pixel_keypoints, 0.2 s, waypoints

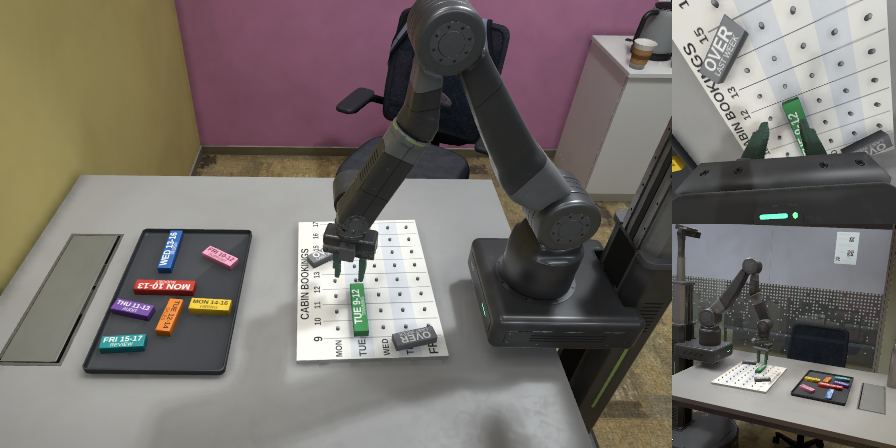R 30 111 1184, -1 77 64, 97 16 -18, 43. Base. Camera 932, 1 -77 -64

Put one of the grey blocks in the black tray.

R502487538489538542514554528
